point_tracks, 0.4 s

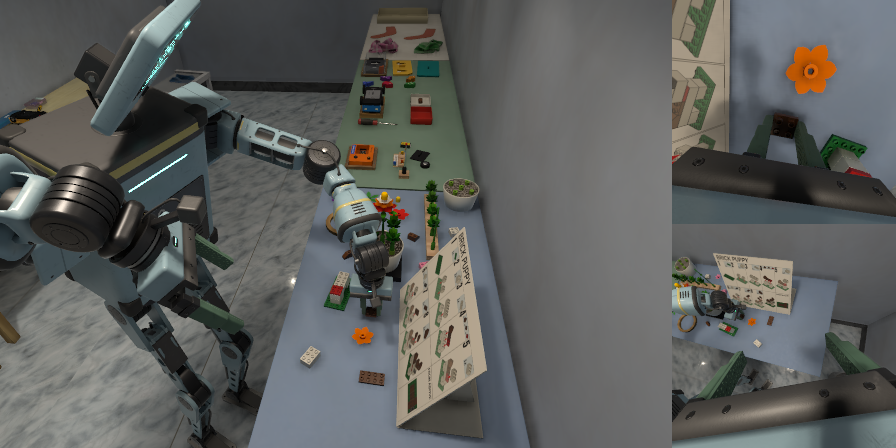R -149 91 574, 58 51 64, 29 60 -75, 110. L 100 244 1190, 5 77 63, -98 -7 16, 31. Base. Camera 1753, -3 -78 -63
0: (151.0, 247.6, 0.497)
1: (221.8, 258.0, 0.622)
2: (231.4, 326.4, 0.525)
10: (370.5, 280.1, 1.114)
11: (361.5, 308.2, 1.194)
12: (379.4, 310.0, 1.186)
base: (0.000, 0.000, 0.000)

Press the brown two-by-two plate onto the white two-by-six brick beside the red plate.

0: (151.0, 247.4, 0.498)
1: (221.7, 257.8, 0.623)
2: (231.3, 326.1, 0.525)
10: (354.2, 256.9, 1.122)
11: (351.4, 286.7, 1.200)
12: (358.3, 287.9, 1.195)
